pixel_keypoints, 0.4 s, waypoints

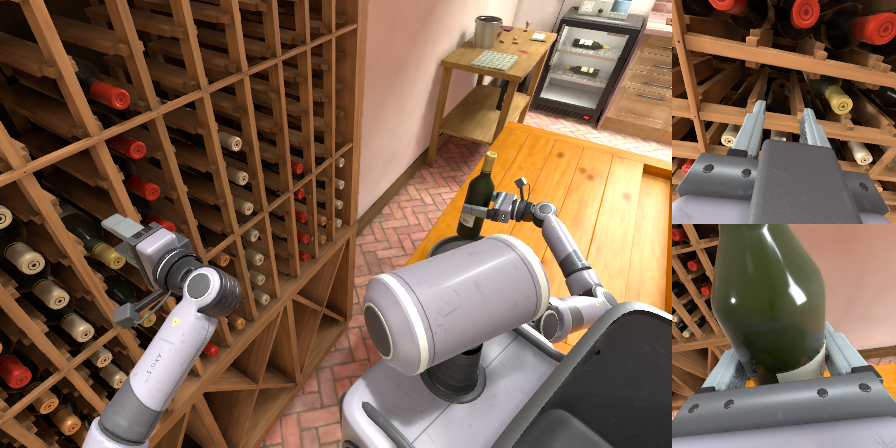R 424 -71 1225, -83 -22 51, 53 -56 63, 79. L -343 19 622, -83 -36 42, 0 76 65, 44. Camera 1781, 0 -75 -66

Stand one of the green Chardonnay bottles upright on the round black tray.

R668498535626496539634476529 L345605569303578562291540566
